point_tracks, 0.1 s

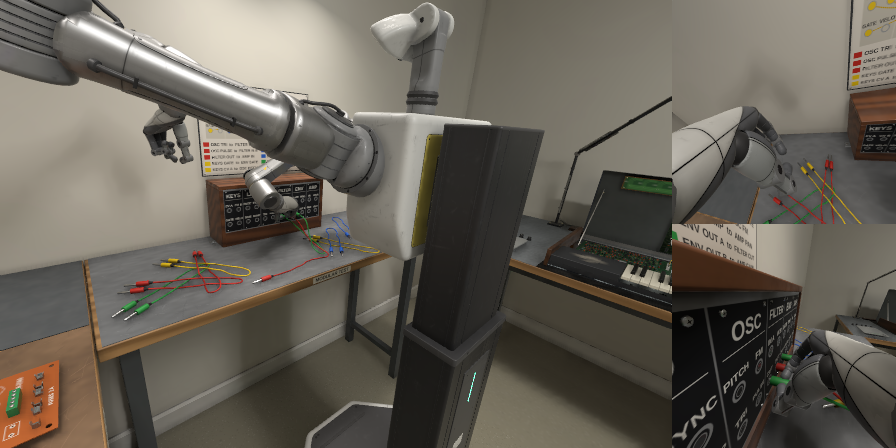R -210 -25 1202, -24 60 76, 75 -38 54, 0, tips 18 40 122, 19 62 123, 7 49 68, -11 46 60. L -403 -159 767, 4 84 54, 93 17 -33, 5, tips 17 -35 122, 19 -66 123, 7 -47 80, -11 -43 71. Base. Camera 451, 6 -95 -32
0: (286.2, 196.8, 1.111)
1: (280.6, 217.6, 1.197)
2: (284.8, 215.8, 1.207)
3: (0.018, 0.040, 0.122)
4: (0.019, 0.062, 0.123)
5: (0.007, 0.049, 0.068)
6: (-0.011, 0.046, 0.060)
10: (161.5, 112.2, 0.702)
11: (181.7, 161.4, 0.763)
12: (174.3, 160.4, 0.771)
13: (0.017, -0.035, 0.122)
14: (0.019, -0.066, 0.123)
15: (0.007, -0.047, 0.080)
16: (-0.011, -0.043, 0.071)
base: (0.000, 0.000, 0.000)

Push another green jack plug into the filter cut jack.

0: (284.5, 196.1, 1.119)
1: (279.0, 216.8, 1.205)
2: (283.2, 215.0, 1.216)
3: (0.022, 0.072, 0.104)
4: (0.026, 0.032, 0.101)
6: (-0.011, 0.046, 0.061)
10: (161.4, 112.7, 0.704)
11: (181.4, 161.7, 0.765)
12: (174.1, 160.7, 0.773)
13: (0.018, -0.036, 0.122)
14: (0.019, -0.065, 0.123)
16: (-0.011, -0.043, 0.070)
